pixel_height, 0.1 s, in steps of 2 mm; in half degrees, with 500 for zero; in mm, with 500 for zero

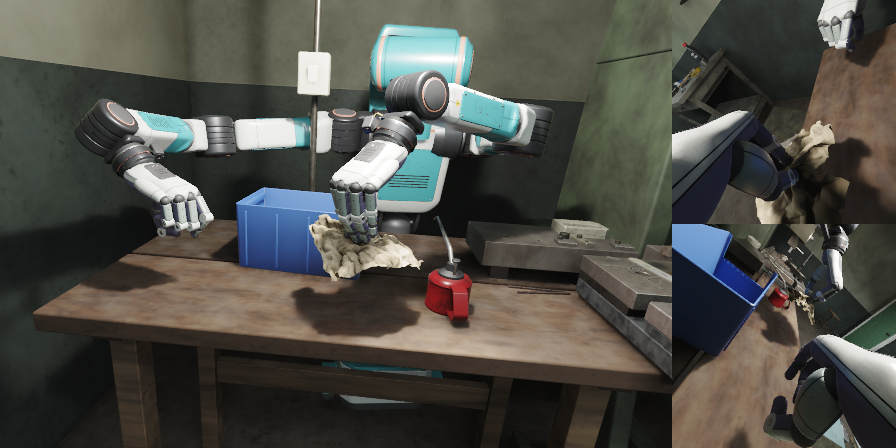R -244 235 635, 13 99 -5, 93 -14 -33, 9, tips 18 28 104, 18 68 105, 7 36 87, -9 31 79, -18 32 70. L 35 182 561, 3 100 2, 76 -4 65, 0, tips 15 -39 123, 21 -52 120, 4 -49 124, -13 -48 119, -28 -50 106. Camera 1036, 2 29 96, 100 -5 0

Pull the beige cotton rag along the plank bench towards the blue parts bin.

R184239400500500500500t500500501i500501501m500500500r500500499l500500501 L330249409500516500501t503474487i500512495m501509495r500500500l500500500
